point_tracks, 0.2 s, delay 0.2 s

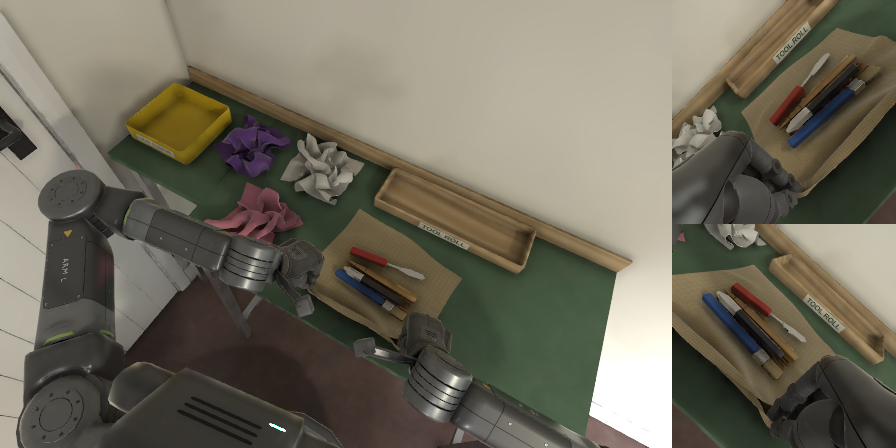R 129 230 729, -12 55 83, 33 -76 55, 0, tips 14 42 125, 23 51 126, 2 48 125, -10 43 56, -22 42 51. L -62 119 787, -7 57 82, -68 57 -46, 0, tips 17 -47 123, 25 -54 127, 5 -40 121, -10 -43 56, -22 -42 51. Base. Camera 775, 4 -52 -85
0: (423.6, 324.5, 0.630)
1: (402.8, 351.0, 0.723)
2: (405.3, 341.0, 0.735)
3: (0.014, 0.042, 0.125)
4: (0.023, 0.051, 0.126)
5: (0.002, 0.048, 0.125)
6: (-0.010, 0.043, 0.056)
7: (-0.022, 0.042, 0.051)
10: (304.4, 251.7, 0.689)
11: (300.4, 285.4, 0.782)
12: (307.5, 279.1, 0.791)
13: (0.017, -0.047, 0.123)
14: (0.025, -0.054, 0.127)
15: (0.005, -0.040, 0.121)
16: (-0.010, -0.043, 0.056)
17: (-0.022, -0.042, 0.051)
base: (0.000, 0.000, 0.000)

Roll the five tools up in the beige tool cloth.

0: (423.0, 325.2, 0.632)
1: (401.6, 353.3, 0.724)
2: (404.0, 343.4, 0.735)
3: (0.017, 0.064, 0.116)
4: (0.020, 0.038, 0.121)
5: (0.005, 0.039, 0.120)
6: (-0.011, 0.042, 0.056)
10: (301.7, 255.5, 0.686)
11: (296.3, 291.7, 0.775)
12: (303.5, 285.5, 0.785)
13: (0.017, -0.064, 0.116)
14: (0.021, -0.039, 0.121)
15: (0.005, -0.038, 0.120)
17: (-0.021, -0.042, 0.051)
